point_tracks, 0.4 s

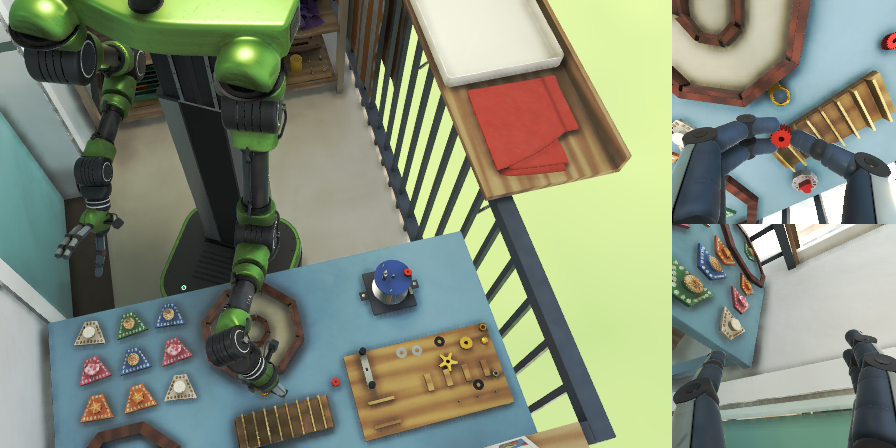R -648 98 1632, -21 93 -31, -26 -36 -90, 126, tips 0 -75 146, 12 74 147, -12 74 147. L -178 394 1557, -5 45 89, 88 43 -17, 9, tips 0 14 129, 12 -13 131, -12 -12 130. Base. Camera 1674, 3 -45 -89
0: (96.1, 218.0, 1.669)
1: (97.9, 269.8, 1.697)
2: (62.6, 252.4, 1.566)
3: (0.000, -0.075, 0.146)
4: (0.012, 0.074, 0.147)
5: (-0.012, 0.074, 0.147)
10: (259.0, 372.7, 1.450)
11: (267.1, 387.4, 1.555)
12: (256.7, 381.7, 1.560)
13: (0.000, 0.014, 0.129)
14: (0.012, -0.013, 0.131)
15: (-0.012, -0.012, 0.130)
base: (0.000, 0.000, 0.000)

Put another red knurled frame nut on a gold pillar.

0: (96.1, 217.9, 1.669)
1: (97.9, 269.8, 1.697)
2: (62.6, 252.4, 1.566)
10: (297.3, 331.8, 1.469)
11: (301.3, 346.7, 1.576)
12: (293.3, 345.0, 1.577)
13: (0.000, 0.011, 0.128)
14: (0.012, -0.009, 0.129)
15: (-0.012, -0.010, 0.129)
